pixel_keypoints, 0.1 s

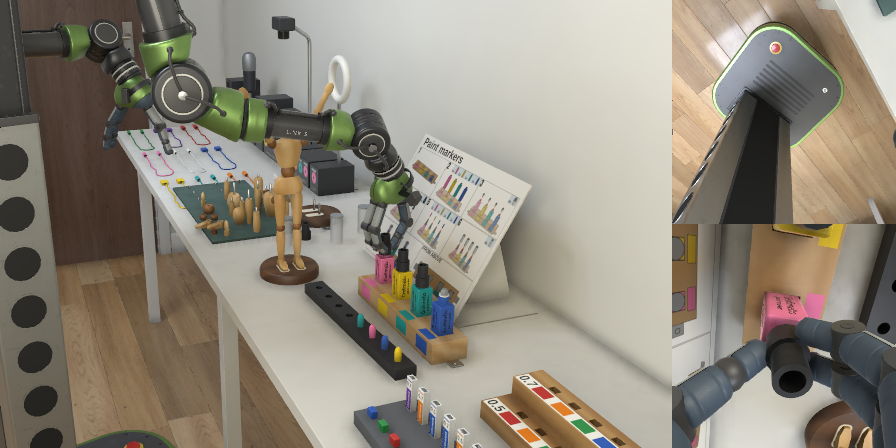R 99 39 1595, -7 95 30, -79 13 -59, 15, tips 0 -17 144, 12 15 146, -12 16 146. L -440 -175 1807, -1 94 34, 95 11 -28, 126, tips 0 75 145, 12 -74 147, -12 -74 147. Base. Camera 697, 1 -94 -34

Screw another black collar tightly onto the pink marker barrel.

R555441499554527497545529505t500513495i500491497m500488496 L299301500 B500500500
